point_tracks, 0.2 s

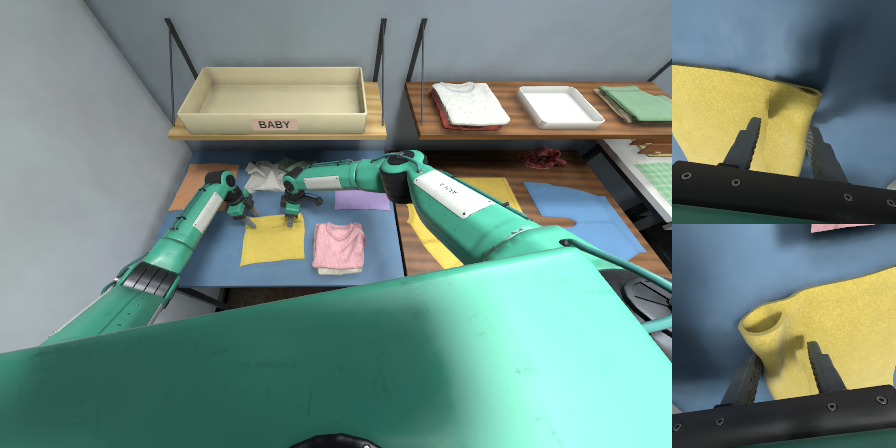R -182 -22 902, -25 59 77, 2 80 -61, 50. L -327 -18 897, 25 58 78, 1 -80 59, 50. Base. Camera 807, 0 -50 -87
0: (292.9, 197.3, 0.810)
1: (290.7, 210.9, 0.923)
2: (289.0, 224.5, 0.880)
10: (235.5, 198.7, 0.803)
11: (255.2, 211.8, 0.917)
12: (251.2, 225.6, 0.876)
base: (0.000, 0.000, 0.000)

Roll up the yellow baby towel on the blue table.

0: (292.7, 195.1, 0.796)
1: (291.4, 208.3, 0.911)
2: (289.5, 222.3, 0.871)
10: (233.4, 196.6, 0.790)
11: (253.0, 209.3, 0.906)
12: (249.2, 223.5, 0.867)
